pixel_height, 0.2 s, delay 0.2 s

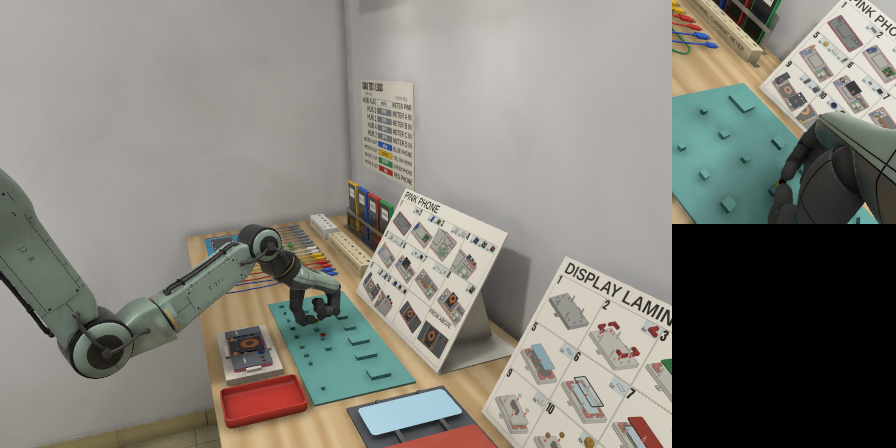R -72 576 1121, 2 100 2, 84 -3 54, 0, tips 23 43 129, 24 69 131, 8 53 83, -13 50 74. Camera 603, -2 29 96, 100 5 0

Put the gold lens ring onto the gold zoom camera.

R314320034500500500500t500503499i500498499m500500499r500500500
